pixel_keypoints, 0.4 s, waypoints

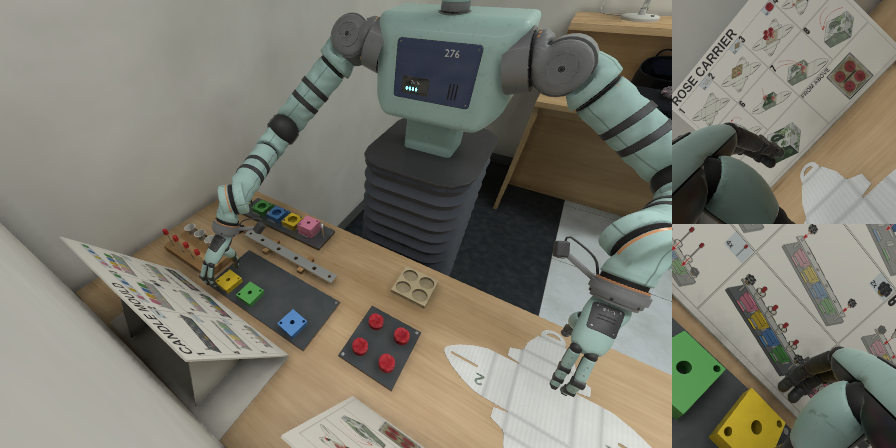R -288 129 790, 3 73 68, -61 55 -57, 58, tips 13 4 104, 18 75 105, 3 75 106. L 355 208 475, 3 74 68, 56 -58 60, 81, tips 13 10 103, 18 -89 104, 3 -89 105. Base. Camera 1467, -3 -74 -67

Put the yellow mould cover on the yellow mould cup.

R379537527405567526378598522t500500500i500500500m500500500 L768636500 B500500500
